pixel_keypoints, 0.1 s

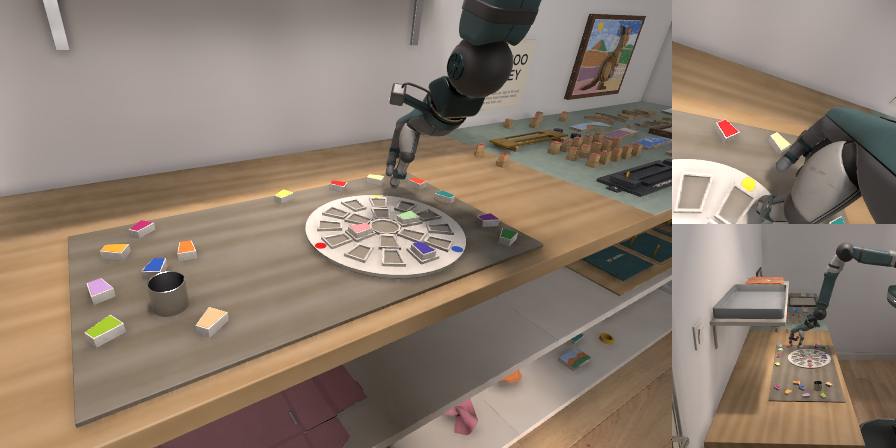R 98 -86 698, -29 83 47, -5 -51 86, 18, tips 15 24 124, 16 70 126, 7 43 74. Base. Camera 318, 4 -88 -48

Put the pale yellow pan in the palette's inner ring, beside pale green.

R587337573545419582547410572t500500500i500500500m500500500 B500500500
